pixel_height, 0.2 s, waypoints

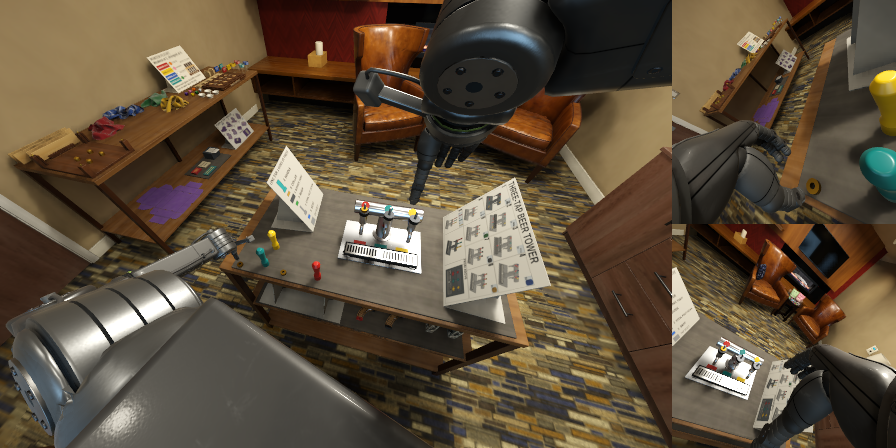R 129 204 259, 0 100 0, 49 0 87, 81, tips 13 -10 103, 18 89 104, 3 90 105, -11 90 102, -24 88 86. L -361 679 433, 1 100 0, 58 -1 -82, 40, tips 12 -13 104, 20 -66 106, 5 -66 105, -8 -33 55, -18 -33 50. Base. Camera 774, 0 77 64, 100 0 0

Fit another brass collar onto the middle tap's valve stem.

R424175570500500500500 L235257063500495501501t500500500m500500501r500500499l500500500 B500500500
